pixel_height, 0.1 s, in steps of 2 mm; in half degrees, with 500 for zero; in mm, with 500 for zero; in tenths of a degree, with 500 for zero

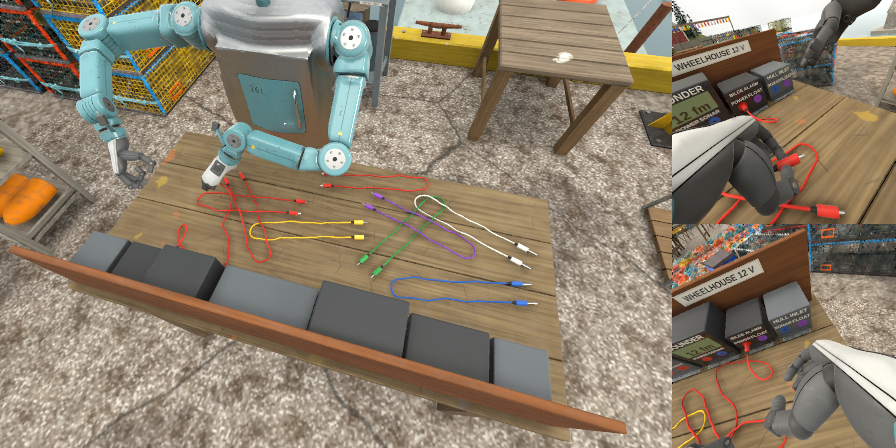R -574 689 583, 80 57 -21, -56 56 -61, 14, tips 17 26 106, 17 68 107, 6 43 74. L -421 773 632, -32 89 33, 54 -11 84, 1, tips 18 -34 106, 18 -57 108, 6 -44 63. Base. Camera 1672, -2 86 51, 100 3 0

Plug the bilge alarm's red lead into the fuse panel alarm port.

R151177492500500500500t500500500i500500500m500500500 L224188455507468495499t502483490i504518487m500499500 B500500500
